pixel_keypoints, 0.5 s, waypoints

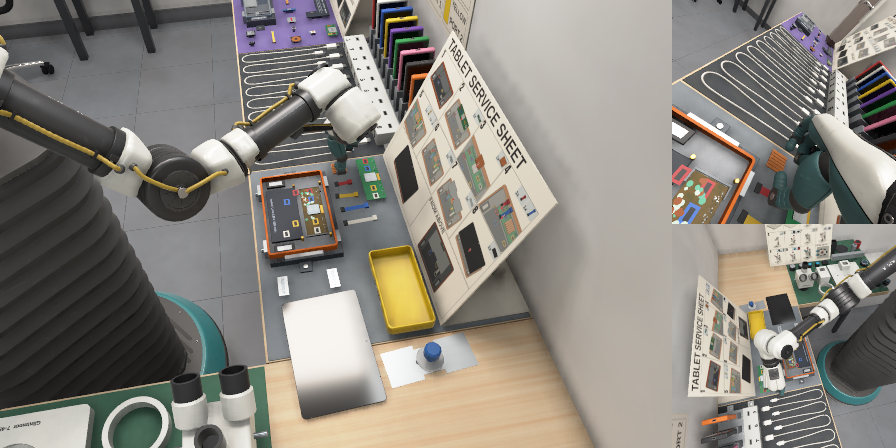R 2 -128 1083, 2 65 76, -17 -75 64, 17, tips 17 24 106, 17 69 107, 6 43 73, -10 40 65, -21 39 58. Base. Camera 1541, -2 -64 -77

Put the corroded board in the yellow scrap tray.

R474400414478477424475460421t501501500i500500501m500500502r500501501l500501501 B500500500
